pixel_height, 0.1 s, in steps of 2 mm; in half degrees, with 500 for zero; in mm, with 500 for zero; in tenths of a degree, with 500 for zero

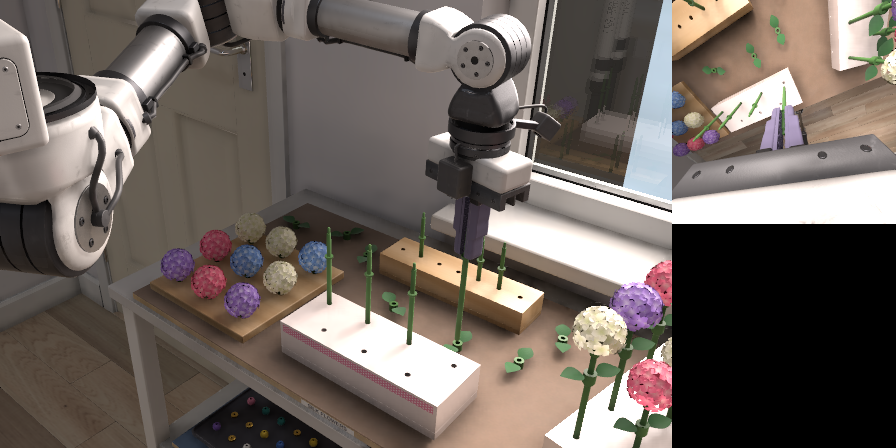R 152 412 698, 0 100 1, 60 1 -80, 5. Base. Camera 1408, 0 48 88, 100 0 0

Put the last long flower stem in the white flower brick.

R467247496500500500495
